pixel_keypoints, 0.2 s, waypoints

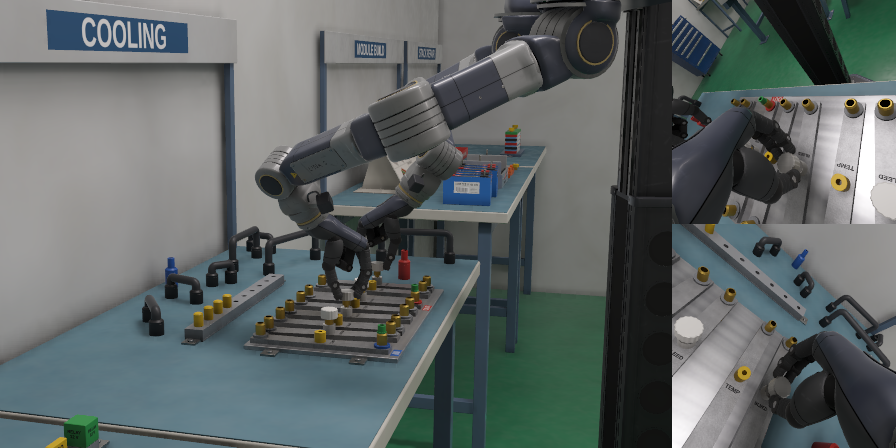R 81 76 1750, 0 99 17, -97 -4 24, 18, tips 15 30 124, 24 63 125, 6 64 125, -10 43 56, -22 42 51. L 17 114 1532, -1 99 17, -88 8 -46, 18, tips 17 -31 124, 24 -63 125, 5 -64 125, -10 -43 56, -22 -42 51. Base. Camera 440, 0 -98 -18

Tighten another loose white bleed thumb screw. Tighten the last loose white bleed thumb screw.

R540466500544558499535556502t503525491i498490497m500488495r500500500l500500500 L510493501503597506517597495t499475490i498510497m501511495r500500500l501501500 B500500500
